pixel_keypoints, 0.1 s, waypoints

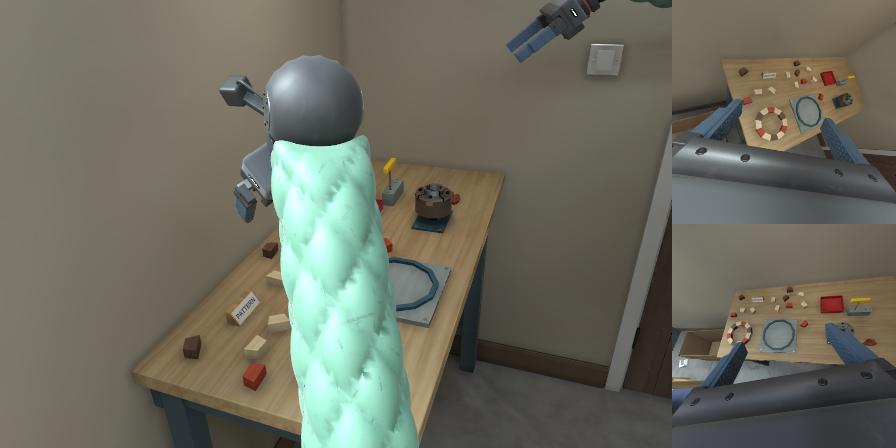R 355 -341 1043, -72 56 41, 15 -44 88, 110. L -63 -48 664, -21 26 94, 76 -57 32, 110. Base. Camera 1539, -5 -88 -47

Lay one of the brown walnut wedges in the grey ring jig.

R735171497684247497675230497 L461385497487401497405486498 B567617500
